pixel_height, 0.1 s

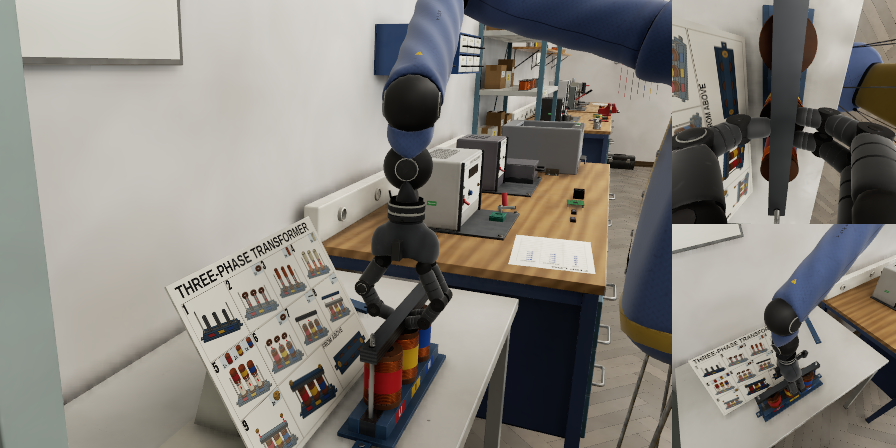R 115 417 931, 0 100 0, 91 0 -41, 20, tips 0 -23 158, 15 19 160, -15 19 161. Base. Camera 551, 0 26 97, 100 -1 0

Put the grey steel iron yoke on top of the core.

R401322131499500501485t500517490i500485491m500483491 B500500500
